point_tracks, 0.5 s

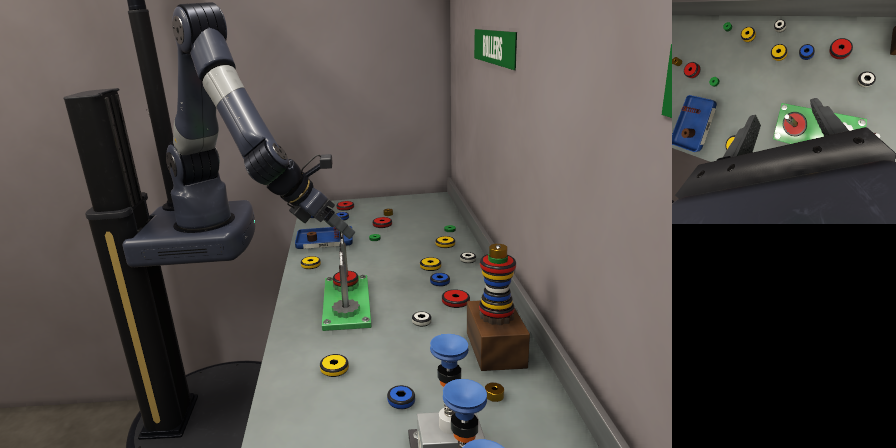R 8 5 1153, 65 56 52, 43 29 -86, 75. Base. Camera 580, -9 -93 -36
0: (301.3, 192.7, 1.092)
1: (329.4, 219.1, 1.194)
2: (348.5, 231.7, 1.113)
base: (0.000, 0.000, 0.000)

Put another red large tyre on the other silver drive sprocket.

0: (311.3, 149.9, 1.119)
1: (332.5, 179.0, 1.229)
2: (357.0, 187.0, 1.154)
